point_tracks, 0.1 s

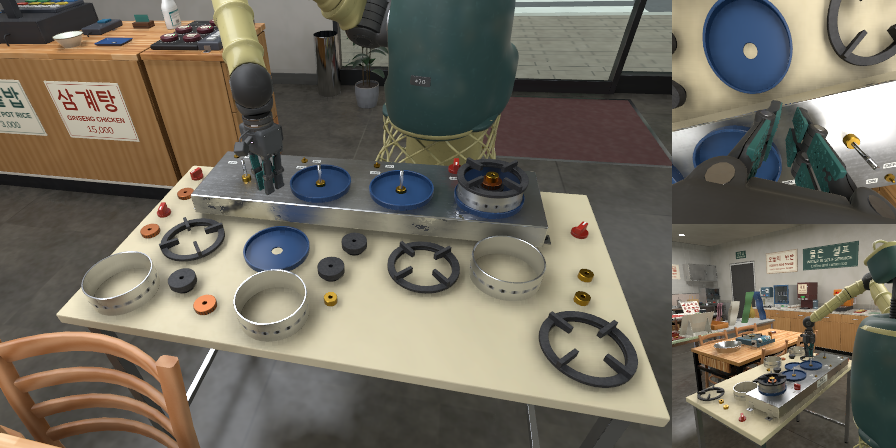R -156 -100 1011, 6 77 63, -73 -40 56, 18. Base. Camera 665, -6 -78 -62
0: (260.0, 134.7, 0.935)
1: (274.0, 183.5, 1.000)
2: (263.6, 177.9, 1.021)
base: (0.000, 0.000, 0.000)

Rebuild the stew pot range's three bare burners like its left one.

0: (247.3, 149.4, 0.913)
1: (262.1, 198.5, 0.978)
2: (251.7, 192.5, 0.999)
